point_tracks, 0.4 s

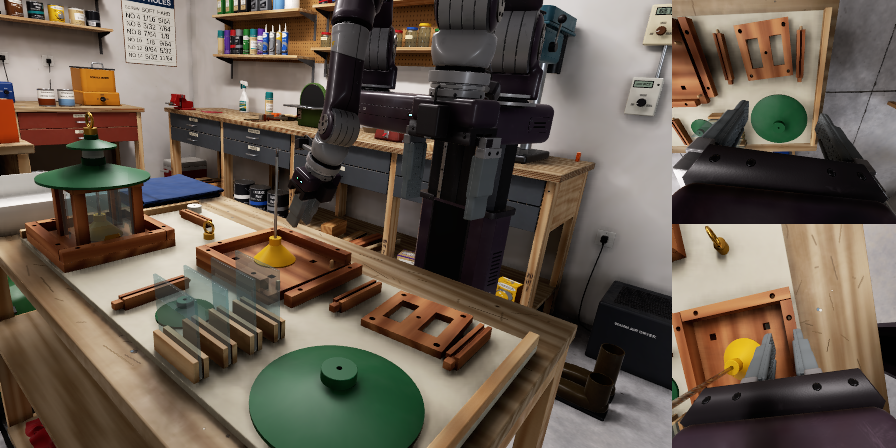R -79 -13 928, -38 75 54, 68 -17 72, 27. L 133 -33 547, -7 95 31, 59 29 -75, 94. Base. Camera 1175, 7 -95 -31
0: (318.4, 171.5, 0.864)
1: (290.4, 218.8, 0.912)
2: (306.4, 215.3, 0.945)
10: (454.4, 99.1, 0.510)
11: (477.7, 208.9, 0.504)
12: (407.8, 187.0, 0.590)
base: (0.000, 0.000, 0.000)

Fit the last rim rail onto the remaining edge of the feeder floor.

0: (262.1, 153.2, 0.916)
1: (249.3, 207.4, 0.944)
2: (267.1, 204.6, 0.976)
10: (453.3, 98.8, 0.510)
11: (476.8, 208.5, 0.504)
12: (407.1, 186.8, 0.591)
